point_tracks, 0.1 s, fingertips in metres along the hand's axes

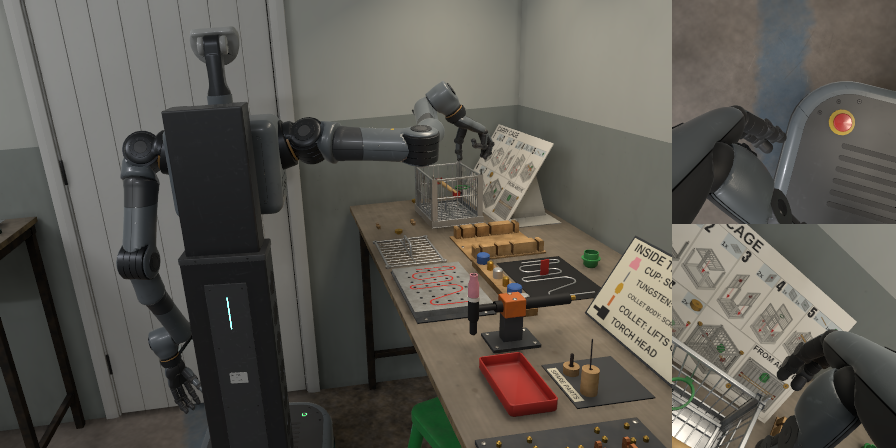R 434 -220 1740, 6 95 32, 99 -10 10, 62, tips 17 7 124, 27 85 125, 6 86 125, -13 40 66. L -434 546 1724, 69 70 -18, 41 -59 -70, 96, tips 17 13 122, 29 -106 123, 6 -107 125, -18 -107 121. Base. Camera 1440, -7 -94 -32
0: (471.8, 116.0, 1.701)
1: (458.7, 155.0, 1.736)
2: (483.4, 152.8, 1.744)
3 thumb: (0.017, 0.007, 0.124)
4 index: (0.027, 0.085, 0.125)
5 middle: (0.006, 0.086, 0.125)
6 ring: (-0.013, 0.040, 0.066)
10: (173.6, 367.1, 1.746)
11: (202.0, 388.8, 1.683)
12: (193.3, 402.3, 1.764)
13 thumb: (0.017, 0.013, 0.122)
14 index: (0.029, -0.106, 0.123)
15 middle: (0.006, -0.107, 0.125)
16 ring: (-0.018, -0.107, 0.121)
base: (0.000, 0.000, 0.000)

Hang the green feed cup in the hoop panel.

0: (484.5, 120.1, 1.660)
1: (470.6, 160.0, 1.695)
2: (496.2, 157.9, 1.701)
4 index: (0.027, 0.086, 0.125)
5 middle: (0.006, 0.087, 0.125)
6 ring: (-0.013, 0.041, 0.066)
10: (173.6, 367.2, 1.746)
11: (202.0, 388.8, 1.683)
12: (193.3, 402.3, 1.764)
